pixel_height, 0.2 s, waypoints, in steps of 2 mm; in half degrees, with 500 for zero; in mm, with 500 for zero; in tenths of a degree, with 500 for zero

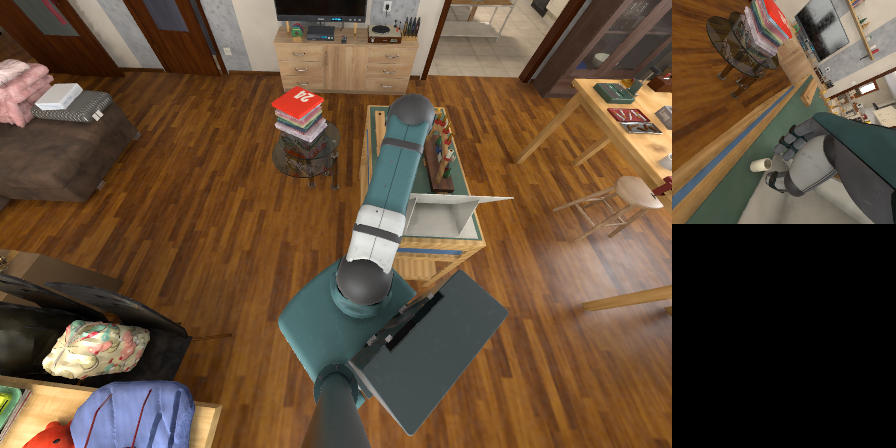R 210 860 593, 23 97 -1, 2 0 100, 27, tips 15 26 124, 24 68 125, 6 68 125. Base. Camera 1709, 0 87 50, 100 0 0

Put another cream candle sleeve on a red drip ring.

R381205415500501500501t500500500 B500500500
